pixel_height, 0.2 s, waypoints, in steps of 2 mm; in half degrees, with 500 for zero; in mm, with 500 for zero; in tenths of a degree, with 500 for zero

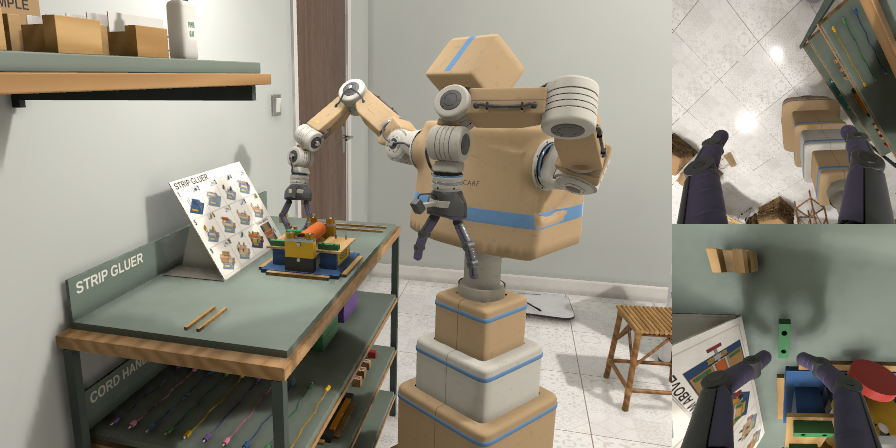R -136 483 1872, -8 97 -25, 95 0 -31, 29, tips 0 -23 146, 0 22 146. L 212 359 1121, 0 100 0, -60 0 80, 126, tips 0 75 146, 0 -74 147. Base. Camera 1354, 0 24 97, 100 1 0

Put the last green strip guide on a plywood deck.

R295235424500500500501i500501500 B500500500
